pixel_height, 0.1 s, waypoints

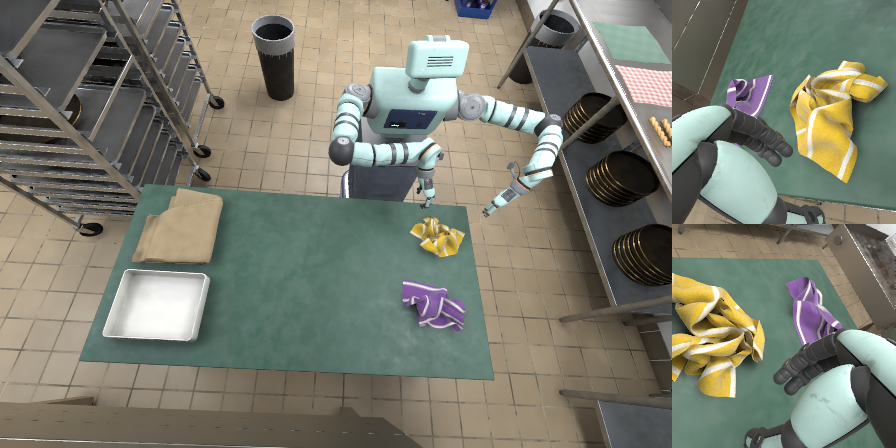R 391 969 580, -5 99 10, 30 11 -95, 41, tips 13 12 104, 17 66 106, 3 66 105. L 661 973 549, 5 100 4, 77 -6 64, 47, tips 13 -10 104, 18 -69 105, 4 -71 105. Base. Camera 1147, 6 90 43, 100 -7 0

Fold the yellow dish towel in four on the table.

R421199173499506500502t500503499i500501500m500502499 L488209168499497500492t500496500i500503500m500500500 B500500500
